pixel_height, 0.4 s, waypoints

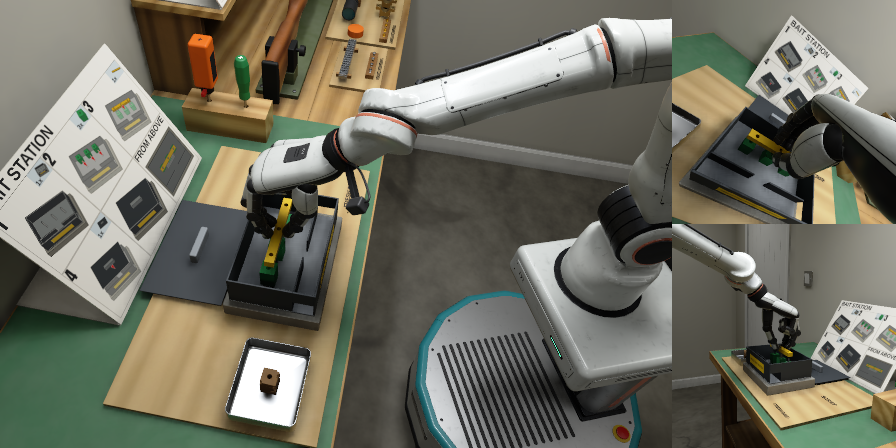R -54 722 570, -7 100 1, -98 -7 18, 11, tips 21 50 176, 34 83 178, 9 84 178, -14 60 80, -31 59 72. Base. Camera 852, 5 78 63, 100 -6 0

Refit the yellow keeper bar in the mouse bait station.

R277226127500500497489t501510497i499495498m501496499r500500500l501500500 B500500500
